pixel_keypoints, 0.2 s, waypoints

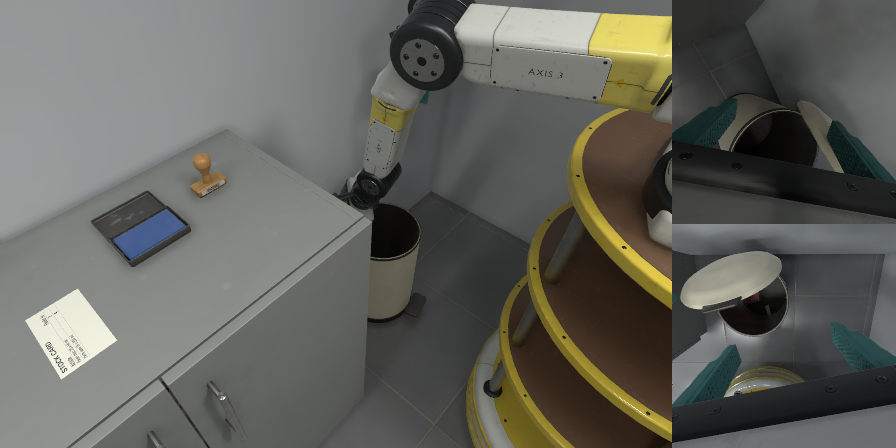R 207 -303 1145, 2 70 71, 52 -62 60, 110. L 26 -12 1149, -25 35 90, -12 -94 33, 110. Camera 1328, -2 -70 -71

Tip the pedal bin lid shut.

R582262500 L527450462510444467517515465
